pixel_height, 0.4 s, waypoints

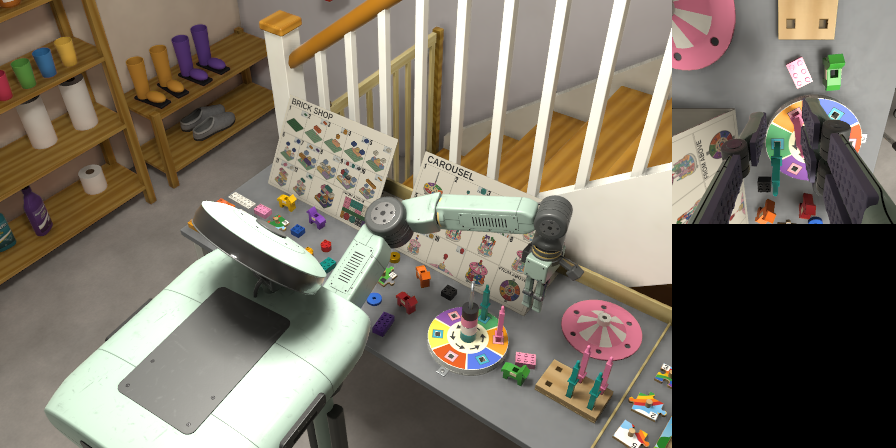R 383 1240 1080, -1 100 0, -65 -1 -76, 30. Base. Camera 1448, -4 67 74, 100 6 0

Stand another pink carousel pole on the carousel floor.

R591336184500500499500
